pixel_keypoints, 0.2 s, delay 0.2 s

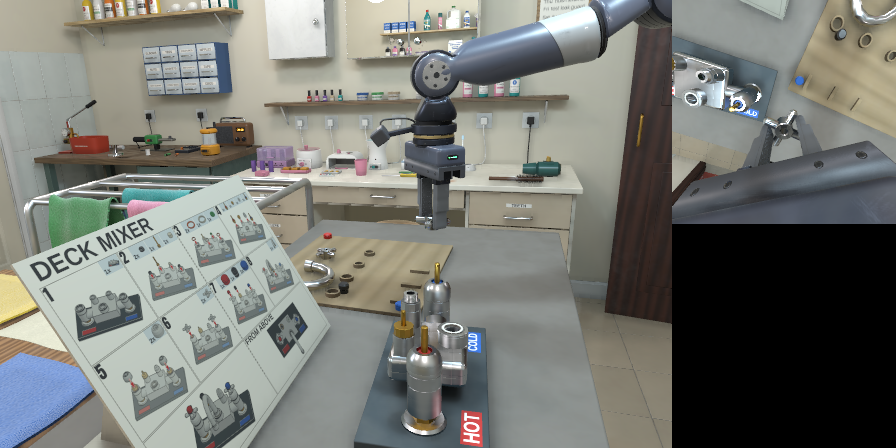R 157 -10 819, 4 96 29, -33 -26 91, 35. Base. Camera 416, -4 -96 -28

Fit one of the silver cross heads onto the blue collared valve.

R601398397610525403588512398 B500500500
